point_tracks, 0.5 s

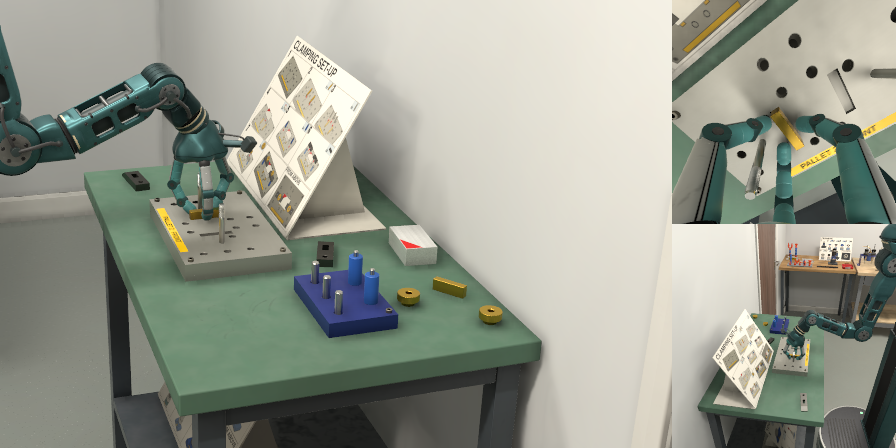R -234 -29 1990, 3 94 33, -69 26 -67, 32, tips 0 -26 152, 22 12 152, -20 11 151. Base. Camera 787, 3 -92 -38
0: (198.4, 141.3, 1.951)
1: (214.5, 203.1, 2.007)
2: (191.7, 210.4, 1.972)
3: (0.000, -0.026, 0.152)
4: (0.022, 0.012, 0.152)
5: (-0.020, 0.011, 0.151)
base: (0.000, 0.000, 0.000)

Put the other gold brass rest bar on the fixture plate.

0: (181.0, 102.7, 1.924)
1: (209.0, 160.6, 1.989)
2: (186.4, 172.3, 1.957)
3: (0.000, -0.024, 0.152)
4: (0.022, 0.012, 0.153)
5: (-0.022, 0.012, 0.152)
